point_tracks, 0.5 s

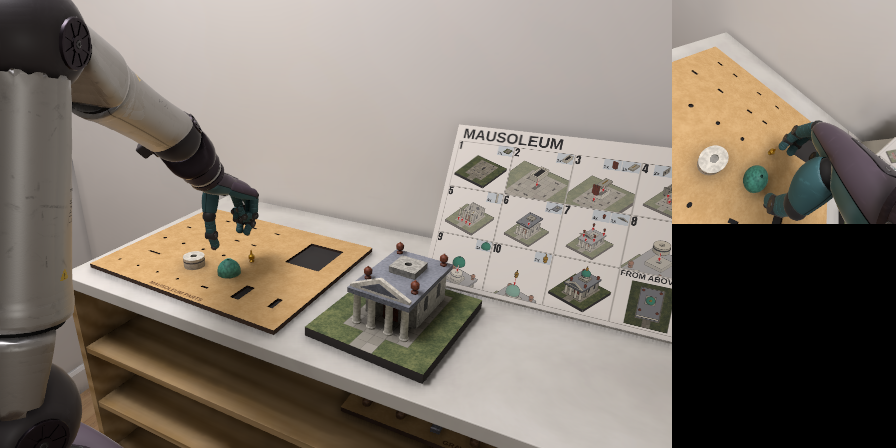R -193 19 955, 0 92 39, 52 -33 79, 60, tips 15 9 124, 24 84 125, 7 84 125, -10 40 66, -21 39 59. Base. Camera 486, 0 -92 -40
0: (223.2, 169.8, 0.908)
1: (213.1, 241.4, 0.923)
2: (243.2, 226.0, 0.986)
3: (0.015, 0.009, 0.124)
4: (0.024, 0.084, 0.125)
5: (0.007, 0.084, 0.125)
6: (-0.010, 0.040, 0.066)
7: (-0.021, 0.039, 0.059)
base: (0.000, 0.000, 0.000)

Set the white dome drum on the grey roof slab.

0: (183.7, 183.7, 0.950)
1: (174.9, 252.0, 0.966)
2: (205.7, 236.3, 1.029)
4: (0.024, 0.085, 0.125)
5: (0.007, 0.085, 0.125)
